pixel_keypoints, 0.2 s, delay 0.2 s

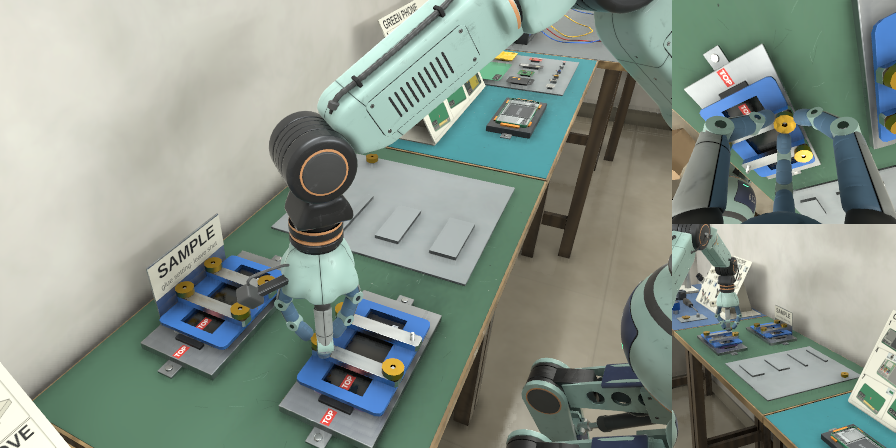R -17 140 683, 3 83 56, -11 -56 82, 25, tips 0 -21 145, 18 11 146, -17 10 145. Base. Camera 554, -2 -83 -56

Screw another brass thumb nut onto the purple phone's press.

R481552501499673516472657486t500501500i498497499m501500500 B500500500
